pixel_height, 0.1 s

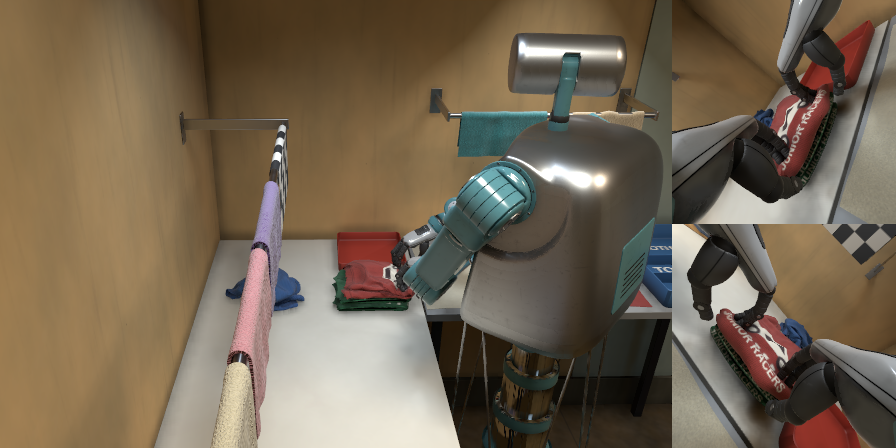R 217 925 1574, -24 97 0, -94 -23 -24, 32, tips 15 25 125, 21 73 126, 3 72 126. L 217 925 1438, -25 97 0, 85 22 -47, 30, tips 15 -24 124, 21 -69 125, 4 -69 125. Base. Camera 986, 0 45 89, 100 0 0

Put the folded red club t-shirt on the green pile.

R406265060500500500502t500498500i501500500m500501500 L411289060500500500504t501501500i500496500m500496501 B500500500
